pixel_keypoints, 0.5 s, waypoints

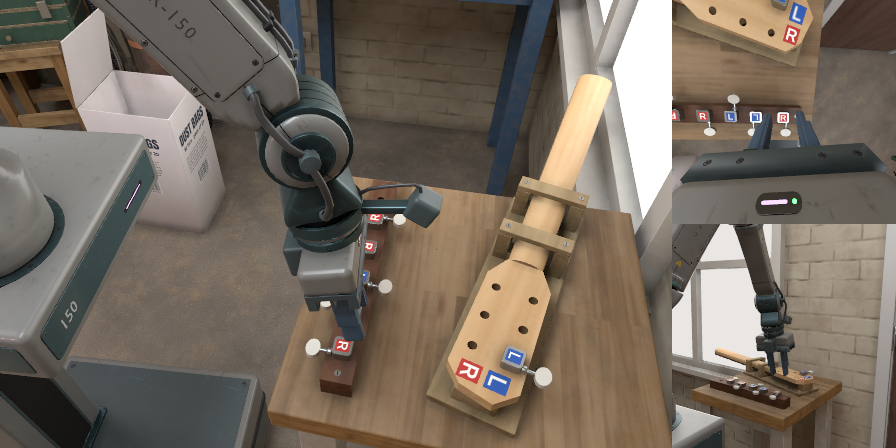R 19 92 568, 20 73 65, -10 68 -73, 34. Camera 588, -3 -68 -73

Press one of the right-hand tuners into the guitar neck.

R461543544507620534496684543
